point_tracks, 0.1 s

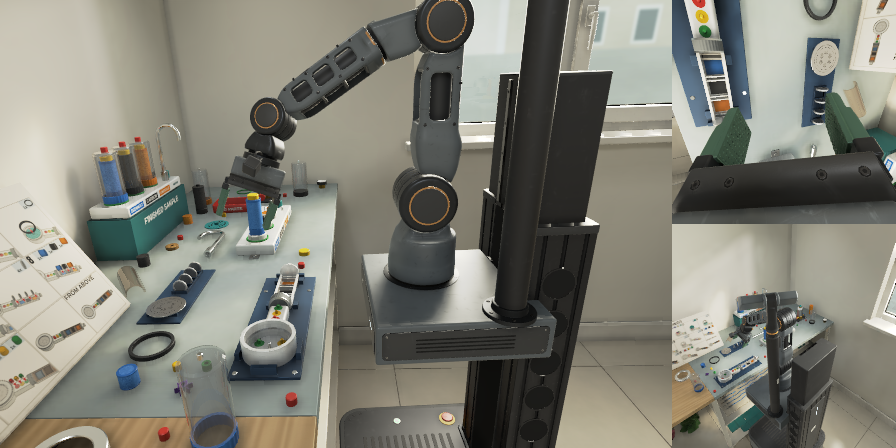R -175 -16 772, -31 95 7, -92 -28 -27, 79. Base. Camera 427, -4 -94 -35
0: (262.2, 154.2, 0.763)
1: (268.3, 221.7, 0.786)
2: (217.5, 206.8, 0.758)
base: (0.000, 0.000, 0.000)

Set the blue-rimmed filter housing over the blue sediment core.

0: (257.0, 156.6, 0.729)
1: (267.2, 225.1, 0.766)
2: (215.7, 216.4, 0.713)
